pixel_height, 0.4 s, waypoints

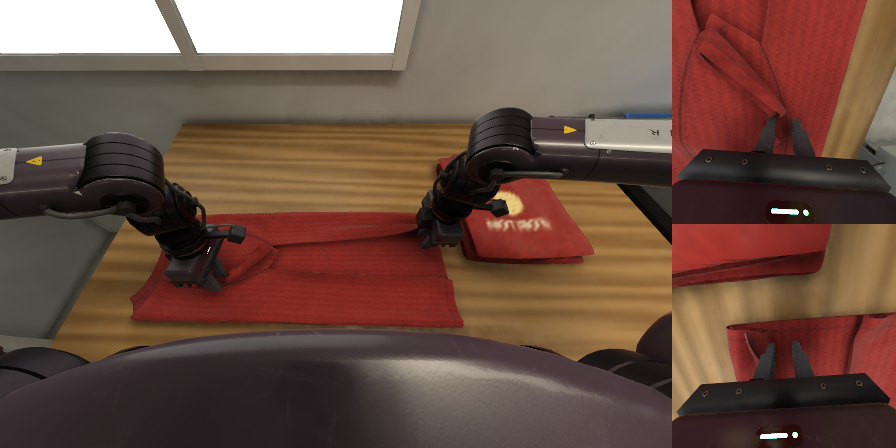R 215 475 260, 0 100 4, 0 4 -100, 22. L -254 470 157, 0 98 -18, 0 -18 -98, 22. Base. Head 0 57. Camera 498, 0 84 54, 100 0 0

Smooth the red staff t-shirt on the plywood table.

R420246023489500500500 L217291028490500499500 B500500500
